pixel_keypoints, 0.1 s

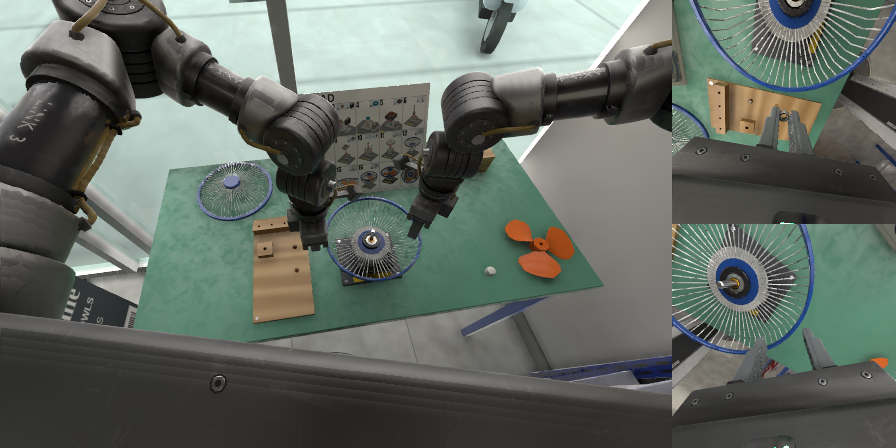R 186 0 619, 0 53 85, 54 -71 45, 51. L -46 39 600, 0 53 85, 15 84 -53, 14. Camera 696, 0 -53 -85

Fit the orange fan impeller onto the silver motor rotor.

R625450518604519511605481518 L502460493503517498501503490
